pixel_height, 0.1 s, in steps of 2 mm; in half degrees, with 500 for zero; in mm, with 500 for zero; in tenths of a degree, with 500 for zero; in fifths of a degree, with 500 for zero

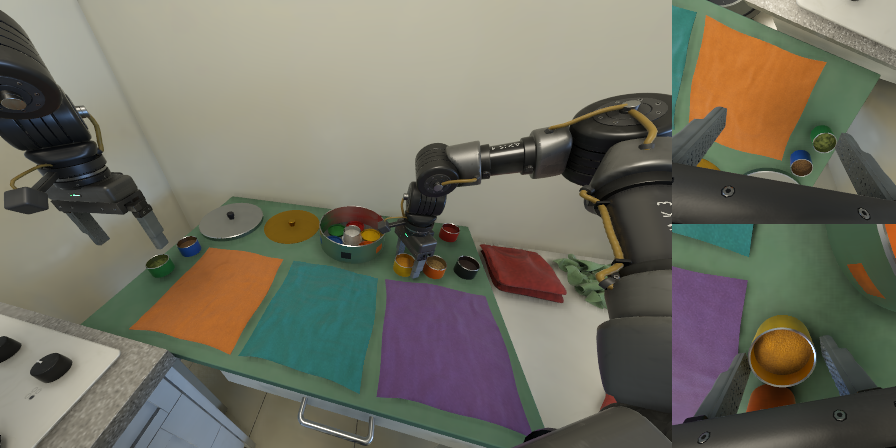R 199 466 433, 0 100 0, -28 0 96, 71. L -381 272 312, 0 100 0, -100 0 9, 110. Base. Head -14 37. Camera 1333, 0 61 80, 100 0 0

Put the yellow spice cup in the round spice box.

R406262433500500500497 L129238530 B500500500
